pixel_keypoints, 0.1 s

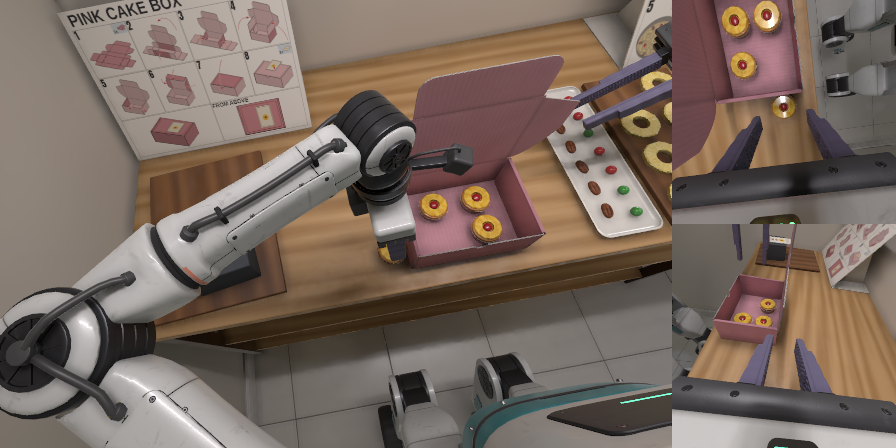R 422 -191 557, -76 37 53, -16 -90 40, 35. L 91 11 541, 22 37 90, 17 90 -41, 72. Base. Camera 627, -8 -40 -91

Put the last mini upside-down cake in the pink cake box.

R839265500 L548477575560557563548485559 B500500500
